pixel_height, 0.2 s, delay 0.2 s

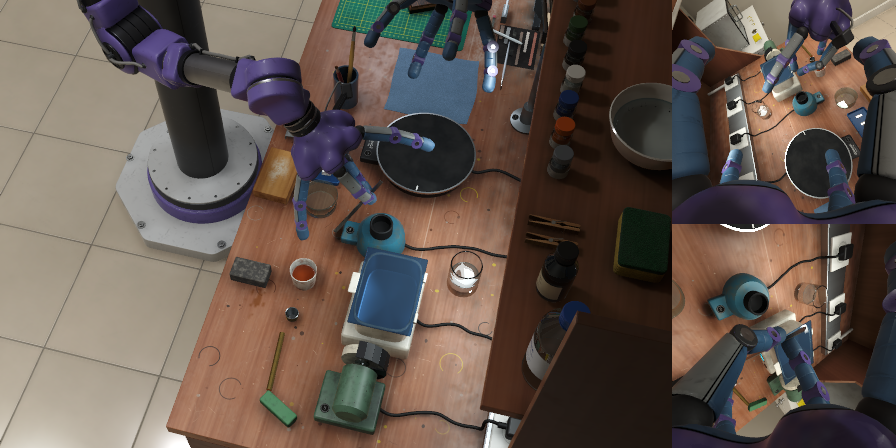R 43 1296 856, 55 81 -21, 21 -38 -90, 0, tips 0 -10 178, 133 0 167, 0 9 179, -133 0 167. L 155 1162 1038, -32 47 -82, -93 -32 18, 195, tips 0 110 179, 110 0 179, 0 -110 179, -110 0 179. Camera 1481, -1 85 52, 100 1 0

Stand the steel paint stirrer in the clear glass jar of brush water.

R412193205518544488500t500502499i500500500m500497498r500500500 L430060319
